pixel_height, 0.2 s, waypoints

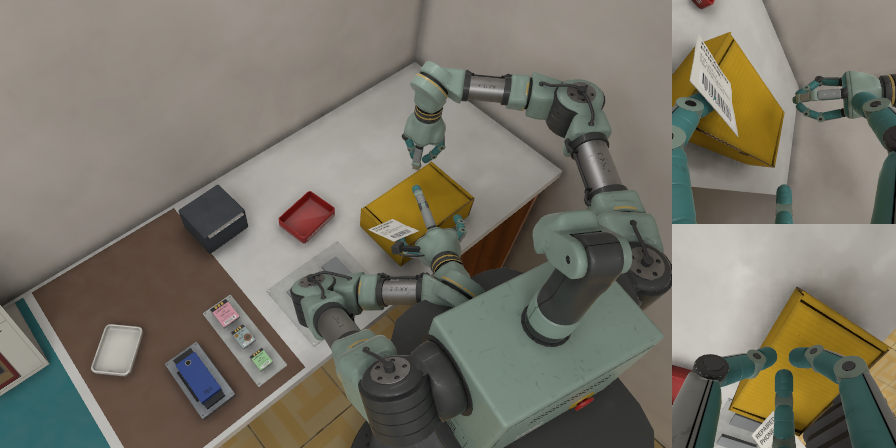R 204 1050 898, 1 100 0, 64 0 -77, 14, tips 0 -16 145, 12 7 145, -13 7 145. L 197 1017 705, -13 33 94, -33 -90 27, 134, tips 0 75 146, 65 -38 146, -64 -37 147. Base. Camera 1195, 0 83 56, 100 0 0

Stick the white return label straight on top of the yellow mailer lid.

R414162138500500500504t500498502i503502502m497502502 L429207183501499500501t500500500i501500500m501500500 B500500500
